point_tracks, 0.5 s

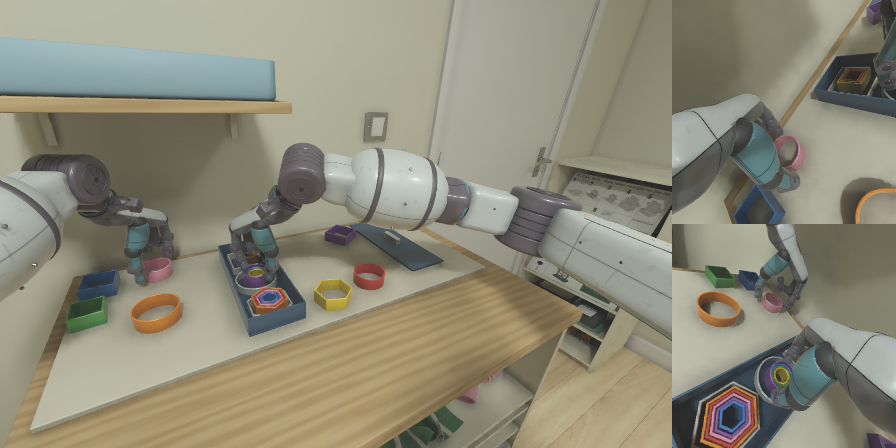R -173 96 648, -2 92 40, -86 -23 46, 31, tips 21 23 153, 22 94 155, 9 55 79. L -408 88 671, -4 92 40, -5 39 -92, 50, tips 22 -10 153, 21 -106 155, 8 -54 93. Base. Camera 1288, 4 -91 -40
0: (250.3, 215.9, 0.600)
1: (264.0, 270.6, 0.637)
2: (246.8, 263.6, 0.660)
3: (0.021, 0.023, 0.153)
4: (0.022, 0.094, 0.155)
5: (0.009, 0.055, 0.079)
10: (141.8, 212.4, 0.624)
11: (143.5, 270.6, 0.639)
12: (162.5, 254.6, 0.703)
13: (0.022, -0.010, 0.153)
14: (0.021, -0.106, 0.155)
15: (0.008, -0.054, 0.093)
base: (0.000, 0.000, 0.000)

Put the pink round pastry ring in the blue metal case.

0: (250.4, 216.0, 0.600)
1: (261.7, 269.7, 0.640)
2: (249.2, 264.7, 0.657)
3: (0.021, 0.024, 0.153)
4: (0.022, 0.092, 0.155)
5: (0.009, 0.055, 0.080)
10: (142.0, 212.7, 0.624)
11: (144.9, 269.9, 0.643)
12: (161.9, 255.6, 0.700)
13: (0.022, -0.017, 0.153)
14: (0.021, -0.100, 0.155)
15: (0.008, -0.054, 0.092)
